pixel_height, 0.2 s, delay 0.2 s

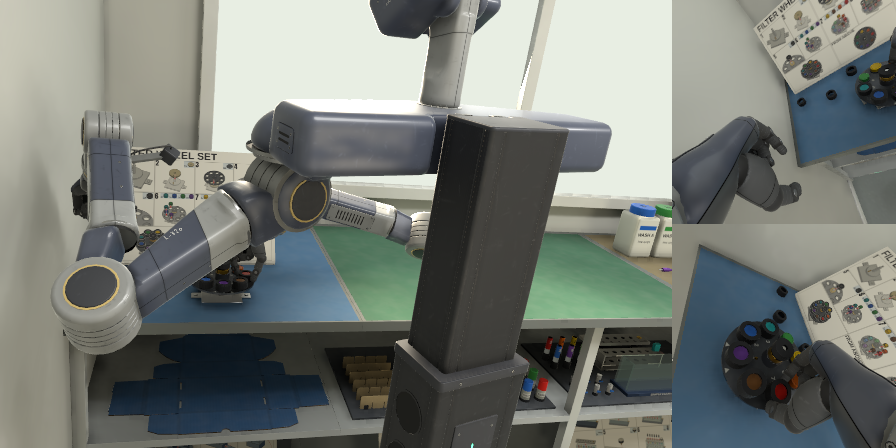R -145 554 1229, -1 100 1, -93 -1 36, 16, tips 19 24 124, 15 65 125, 6 45 62, -11 43 56, -22 42 51. L -366 396 981, 0 100 0, 47 0 -88, 26, tips 15 -18 125, 15 -75 125, 7 -43 74, -10 -40 66, -22 -39 60. Base. Camera 613, 4 32 95, 99 -11 0

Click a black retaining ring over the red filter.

R245270064500500499485t501538485i507467484m500500500r501500500l500500500 L106234216500500500500t500500500i500501500m500500500r500500500l500500499 B500500500
